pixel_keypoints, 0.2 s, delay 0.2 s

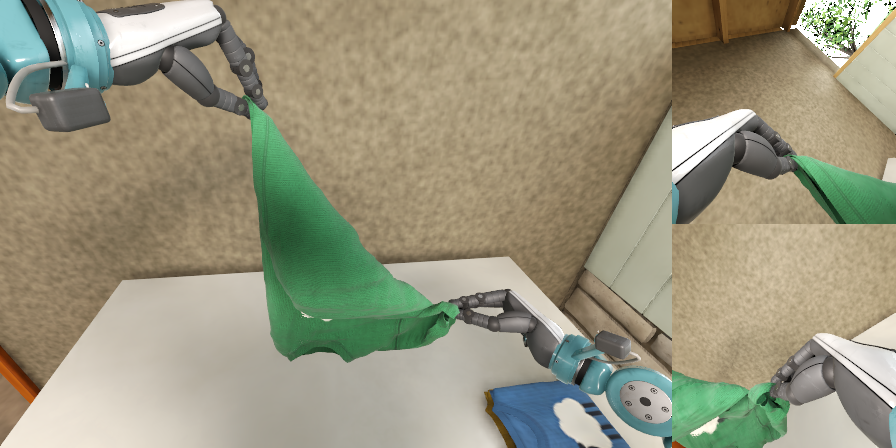R 195 135 488, -96 0 29, 25 -50 83, 0, tips 15 37 125, 22 49 125, 4 46 124. L -92 -131 328, 40 30 86, -40 91 -13, 0, tips 15 -40 125, 22 -51 126, 8 -52 126. Base. Head -6 32. Camera 1491, 0 -85 -52

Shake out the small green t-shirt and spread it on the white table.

R706634499621648458618602539t501476498i499530499m500533501 L309161500t505464481i497526486m497512493 B500500500
